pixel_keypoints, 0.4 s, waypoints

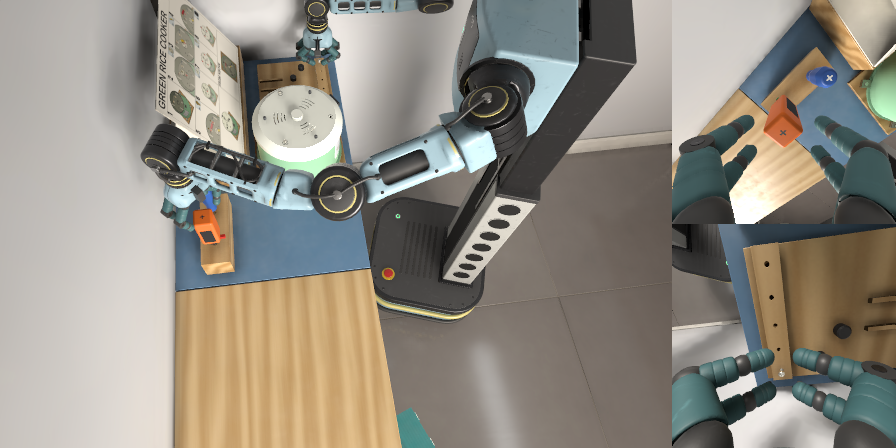R -54 -489 1486, -1 43 90, -100 2 -3, 15, tips 19 -16 109, 19 16 110, -19 16 109, -19 -15 109. L -295 -33 1046, -2 43 90, 61 -71 35, 62, tips 19 39 131, 19 -39 131, -19 -39 131, -19 39 131. Base. Camera 1971, 2 -43 -90

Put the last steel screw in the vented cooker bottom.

R484221533491264532478265530t500501500i500500500m500500500r500500500 L346432500t500500500i500500500m500499500r500501500 B500500500
